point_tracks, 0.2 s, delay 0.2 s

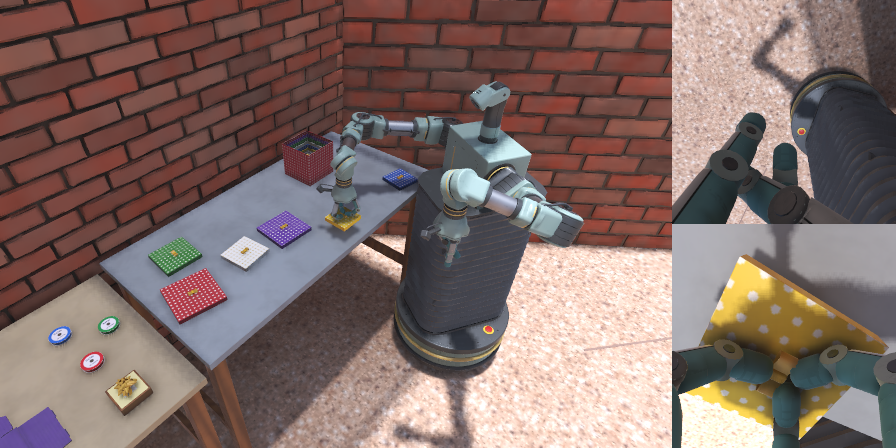R 30 -31 1668, 1 76 64, 65 -49 58, 12, tips 0 -17 131, 10 8 131, -10 8 131. L 307 86 1219, 1 77 64, -87 -31 38, 32, tips 0 -34 130, 16 -14 157, -15 -7 155. Base. Camera 1936, -1 -77 -64
0: (342.8, 189.5, 1.591)
1: (340.1, 216.9, 1.659)
2: (345.4, 213.0, 1.677)
3: (0.000, -0.017, 0.131)
4: (0.010, 0.008, 0.131)
5: (-0.010, 0.008, 0.131)
10: (451.2, 220.7, 1.142)
11: (435.4, 250.5, 1.229)
12: (453.3, 256.7, 1.209)
13: (0.000, -0.034, 0.130)
14: (0.016, -0.014, 0.157)
15: (-0.015, -0.007, 0.155)
base: (0.000, 0.000, 0.000)

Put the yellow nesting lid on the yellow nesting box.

0: (333.5, 159.5, 1.614)
1: (332.2, 187.1, 1.685)
2: (335.5, 184.8, 1.697)
3: (0.000, -0.011, 0.128)
4: (0.007, 0.002, 0.128)
5: (-0.009, 0.002, 0.128)
10: (451.1, 220.5, 1.142)
11: (435.3, 250.3, 1.229)
12: (453.3, 256.5, 1.209)
13: (0.000, -0.033, 0.130)
15: (-0.015, -0.008, 0.155)
